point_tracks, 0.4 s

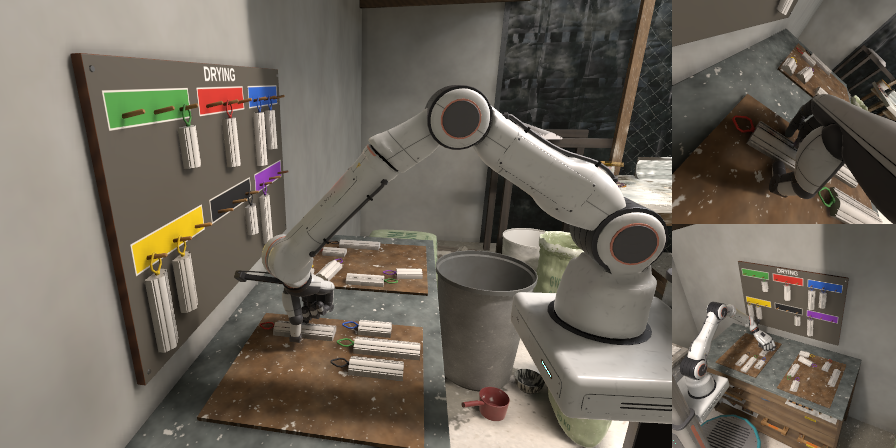R -85 267 1043, 3 95 32, 20 -32 93, 33, tips 22 29 160, 22 104 161, 9 62 105, -14 57 94, -30 55 84. Base. Camera 1382, -1 -95 -32
0: (298.6, 286.8, 1.004)
1: (298.3, 335.7, 1.019)
2: (304.1, 323.9, 1.068)
3: (0.022, 0.029, 0.160)
4: (0.022, 0.104, 0.161)
5: (0.009, 0.062, 0.105)
6: (-0.014, 0.057, 0.094)
7: (-0.030, 0.055, 0.084)
base: (0.000, 0.000, 0.000)

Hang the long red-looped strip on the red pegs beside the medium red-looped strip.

0: (298.9, 287.4, 1.005)
1: (299.2, 335.1, 1.024)
2: (303.9, 325.5, 1.064)
3: (0.024, 0.038, 0.155)
4: (0.024, 0.096, 0.156)
7: (-0.030, 0.056, 0.084)
